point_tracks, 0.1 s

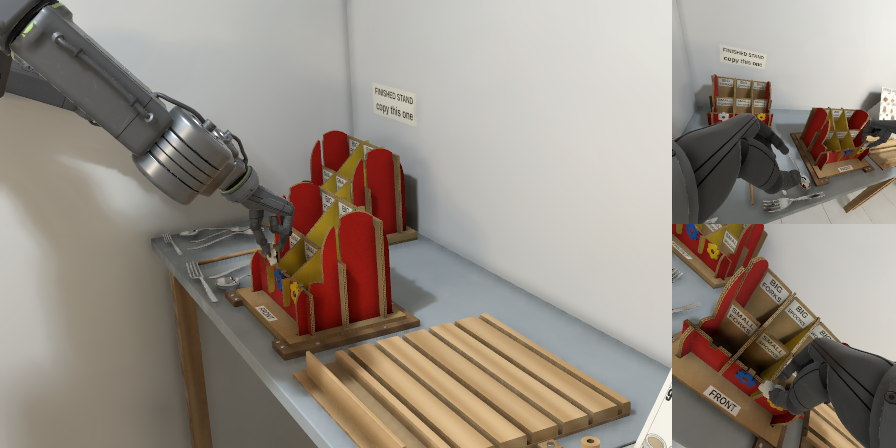R -101 37 1491, 6 95 30, 91 -18 37, 4, tips 13 26 104, 13 48 105, 5 38 53, -9 35 47, -18 34 43. L -333 -134 1747, 35 78 -52, -91 14 -40, 14, tips 13 -21 104, 13 -58 105, 6 -36 62, -8 -34 55, -18 -33 50. Base. Camera 612, -6 -95 -31
0: (267.7, 174.9, 1.454)
1: (266.8, 246.6, 1.486)
2: (280.6, 243.8, 1.495)
3: (0.013, 0.026, 0.104)
4: (0.013, 0.048, 0.105)
5: (0.005, 0.038, 0.053)
6: (-0.009, 0.035, 0.047)
7: (-0.018, 0.034, 0.043)
10: (147.7, 109.3, 1.809)
11: (154.1, 154.5, 1.740)
12: (171.3, 152.6, 1.754)
13: (0.013, -0.021, 0.104)
14: (0.013, -0.058, 0.105)
15: (0.006, -0.036, 0.062)
16: (-0.008, -0.034, 0.055)
17: (-0.018, -0.033, 0.050)
base: (0.000, 0.000, 0.000)

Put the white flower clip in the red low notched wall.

0: (259.9, 168.0, 1.516)
1: (260.5, 236.7, 1.549)
2: (271.4, 234.5, 1.556)
3: (0.013, 0.037, 0.100)
4: (0.015, 0.036, 0.100)
10: (147.7, 109.4, 1.810)
11: (154.0, 154.6, 1.741)
12: (171.3, 152.6, 1.754)
15: (0.005, -0.037, 0.061)
17: (-0.017, -0.033, 0.050)
